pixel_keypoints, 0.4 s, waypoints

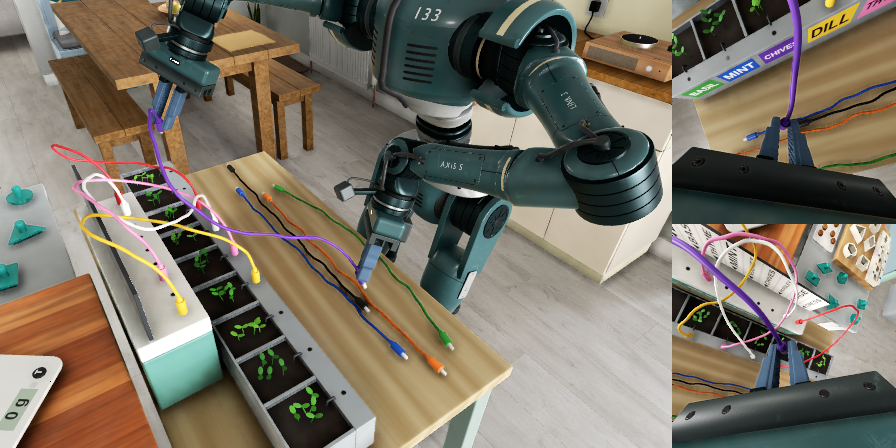R -291 -176 795, -46 78 43, -86 -51 0, 12. L 48 81 817, -32 88 35, -1 -37 93, 13. Base. Camera 673, 0 -79 -61

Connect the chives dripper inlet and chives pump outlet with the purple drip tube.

R347314500322417476313407482 L528480478493563468495573484 B500500500
